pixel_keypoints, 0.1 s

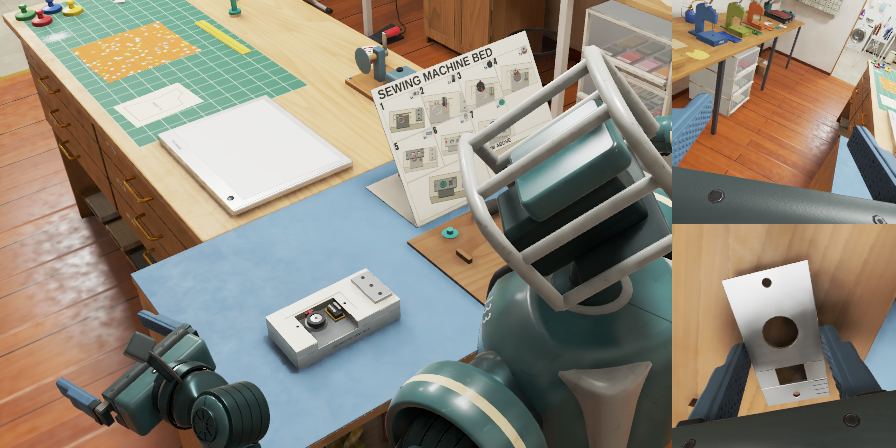R 434 -1 1671, 7 76 65, 87 27 -41, 58. L -259 148 961, -75 -20 64, 62 -56 55, 110. Base. Camera 1082, -8 -79 -60

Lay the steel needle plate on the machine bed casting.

R718424474692478480726492488 L339743500 B500500500
